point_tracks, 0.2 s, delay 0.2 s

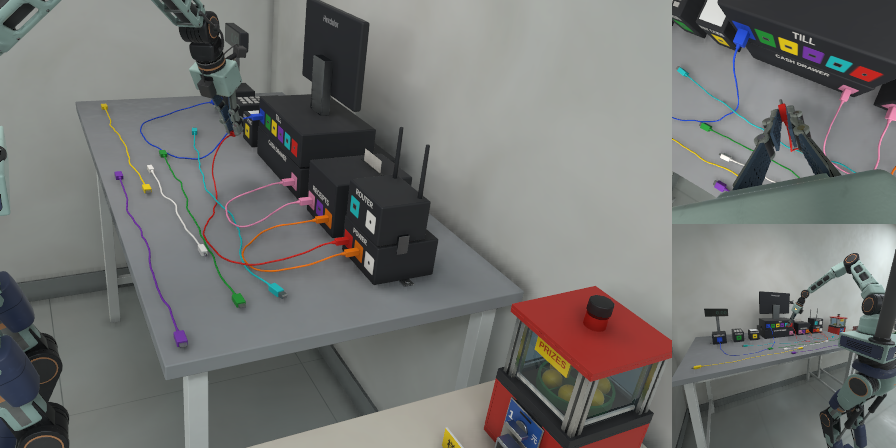R -251 -240 1604, 14 63 76, 89 27 -38, 12. Base. Camera 1547, 8 -89 -46
0: (218.8, 85.6, 1.513)
1: (226.8, 123.1, 1.610)
2: (237.5, 125.9, 1.598)
base: (0.000, 0.000, 0.000)

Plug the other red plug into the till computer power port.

0: (224.7, 88.7, 1.492)
1: (240.3, 128.6, 1.581)
2: (245.5, 131.0, 1.569)
